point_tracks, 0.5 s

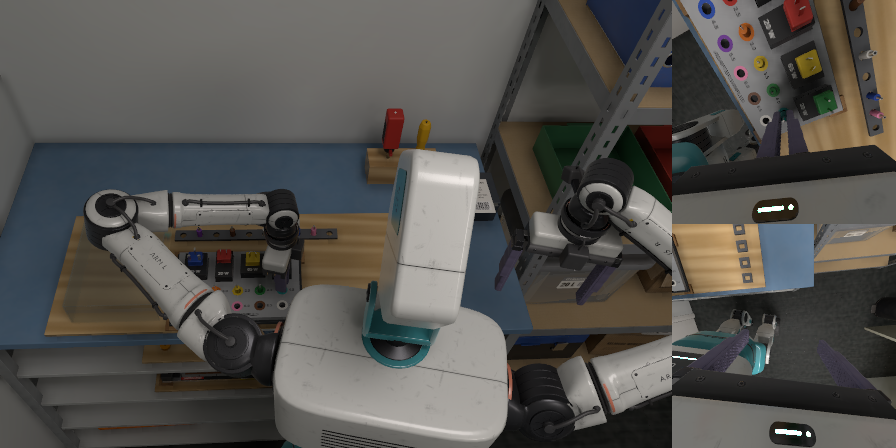R 349 110 991, -7 62 78, 98 17 -5, 128. L -121 133 1305, -7 62 78, 19 -76 62, 11. Base. Camera 2030, 7 -62 -78
0: (566.0, 245.9, 0.897)
1: (496.2, 280.0, 0.994)
2: (583.3, 295.3, 0.987)
10: (280.8, 250.7, 1.212)
11: (282.9, 276.3, 1.315)
12: (279.4, 287.8, 1.296)
base: (0.000, 0.000, 0.000)

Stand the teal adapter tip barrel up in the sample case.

10: (280.7, 254.8, 1.224)
11: (282.3, 281.8, 1.323)
12: (280.0, 289.2, 1.311)
